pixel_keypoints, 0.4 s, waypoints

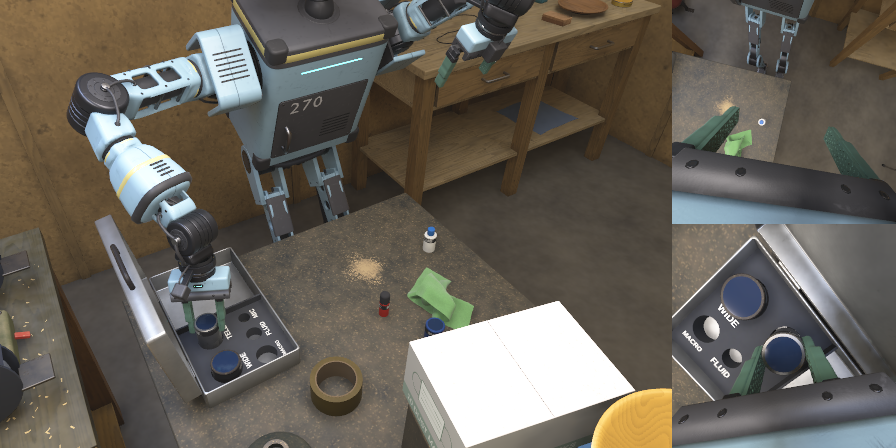R -258 202 1085, 2 90 44, -100 6 -7, 47. L 263 -311 1117, -22 46 86, 85 -33 40, 110. Base. Camera 930, 0 -76 -65

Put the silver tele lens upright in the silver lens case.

R364577506387651505356654505 L652208500 B500500500
